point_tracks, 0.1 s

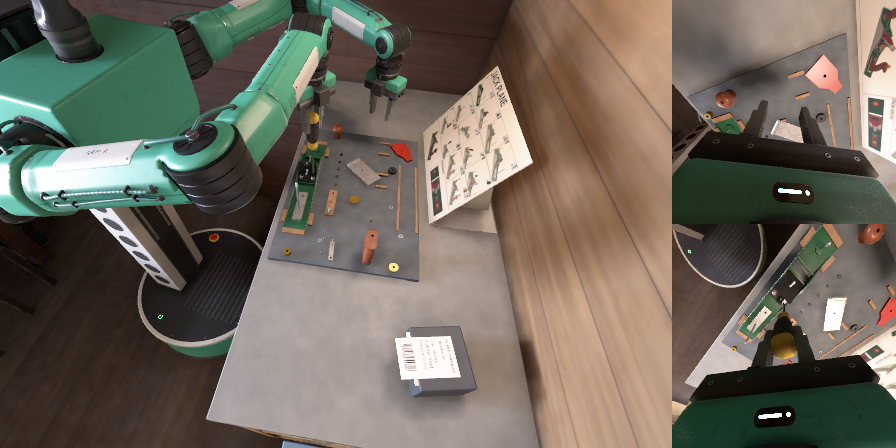R -59 -248 784, -4 59 81, 71 -55 44, 28. L 137 -344 969, -3 59 81, 78 52 -35, 47. Base. Camera 716, 4 -59 -81
0: (310.2, 77.8, 0.688)
1: (303.9, 128.0, 0.774)
2: (318.4, 120.1, 0.795)
10: (385.7, 73.8, 0.872)
11: (388.3, 116.0, 0.957)
12: (370.5, 107.4, 0.980)
base: (0.000, 0.000, 0.000)

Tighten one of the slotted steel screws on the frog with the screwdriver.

0: (310.5, 78.1, 0.689)
1: (309.8, 126.5, 0.780)
2: (313.1, 122.0, 0.791)
10: (385.7, 73.8, 0.872)
11: (388.3, 115.9, 0.957)
12: (370.4, 107.4, 0.980)
